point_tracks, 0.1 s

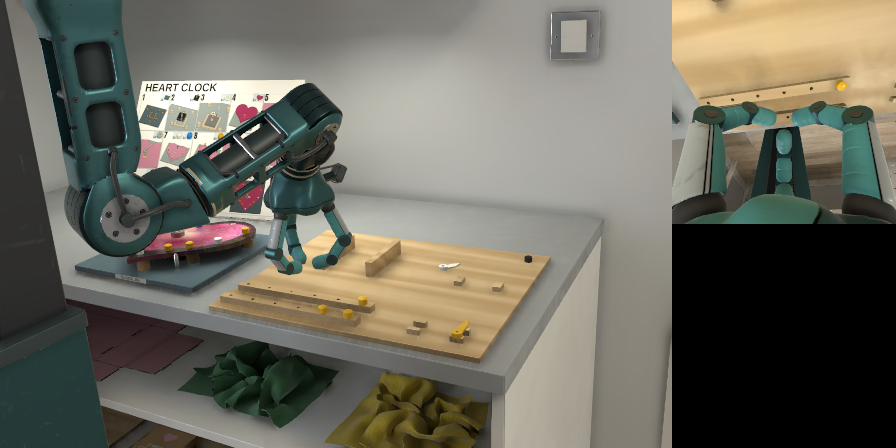R -44 64 1040, 7 94 32, 38 28 -88, 21, tips 0 -19 136, 16 9 136, -16 9 136. Base. Camera 1314, -7 -95 -32
0: (297.3, 187.7, 1.001)
1: (299.7, 263.2, 1.058)
2: (309.3, 272.5, 1.022)
3: (0.000, -0.019, 0.136)
4: (0.016, 0.009, 0.136)
5: (-0.016, 0.009, 0.136)
base: (0.000, 0.000, 0.000)

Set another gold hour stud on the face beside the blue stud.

0: (311.8, 212.1, 0.971)
1: (312.0, 288.9, 1.027)
2: (324.3, 299.0, 0.992)
